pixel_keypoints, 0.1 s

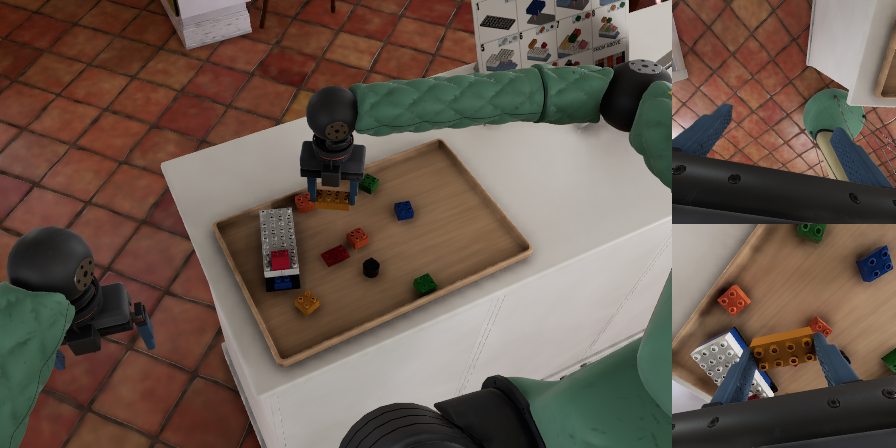R -6 -52 1197, 0 61 79, 100 8 -6, 62. L -316 172 872, -1 60 80, 97 -20 16, 110. Base. Camera 1033, 1 -60 -80

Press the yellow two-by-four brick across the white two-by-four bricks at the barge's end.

R468396495450460494489462498 L242620500317669500220702500 B500500500
